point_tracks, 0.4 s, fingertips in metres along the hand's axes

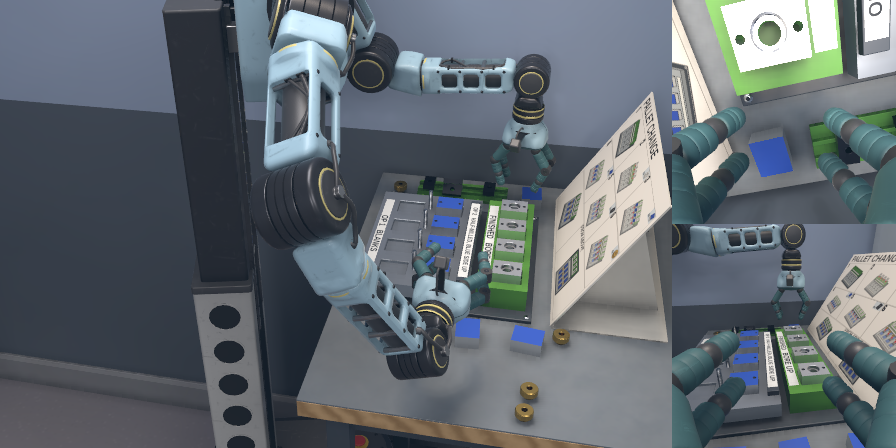R 189 62 1328, 36 -52 78, 93 17 -31, 58, tips 19 -38 131, 19 37 131, -19 37 131, -19 -37 131. L 371 -92 1717, 2 84 55, -90 -23 38, 52, tips 19 34 131, 19 -34 131, -19 -34 131, -19 34 131. Base. Camera 922, -3 -84 -55
0: (436.4, 308.7, 1.234)
1: (432.5, 258.1, 1.340)
2: (481.7, 267.6, 1.315)
3 thumb: (0.019, -0.038, 0.131)
4 index: (0.019, 0.037, 0.131)
5 middle: (-0.019, 0.037, 0.131)
6 ring: (-0.019, -0.037, 0.131)
10: (525.9, 123.6, 1.652)
11: (502.3, 173.7, 1.731)
12: (537.2, 181.1, 1.704)
13 thumb: (0.019, 0.034, 0.131)
14 index: (0.019, -0.034, 0.131)
15 middle: (-0.019, -0.034, 0.131)
16 ring: (-0.019, 0.034, 0.131)
base: (0.000, 0.000, 0.000)

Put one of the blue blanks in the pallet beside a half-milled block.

0: (436.4, 308.7, 1.234)
1: (432.3, 258.0, 1.340)
2: (481.9, 267.5, 1.315)
5 middle: (-0.019, 0.038, 0.131)
10: (538.1, 129.4, 1.711)
11: (514.3, 179.7, 1.783)
12: (549.5, 182.4, 1.771)
14 index: (0.019, -0.035, 0.131)
